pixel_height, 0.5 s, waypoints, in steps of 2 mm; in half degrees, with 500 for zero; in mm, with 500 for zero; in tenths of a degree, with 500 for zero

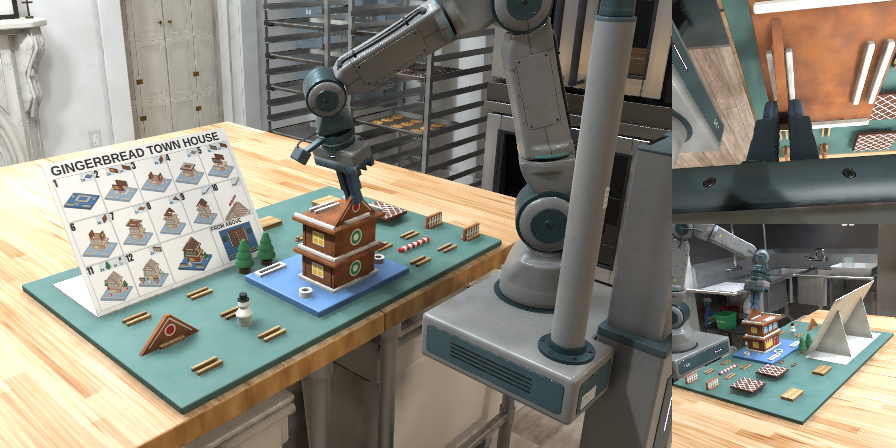R 35 432 1224, 24 94 24, -71 0 70, 8. Base. Camera 1547, 0 37 93, 100 0 0

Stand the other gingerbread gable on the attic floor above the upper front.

R353193560500500500510 B500500500
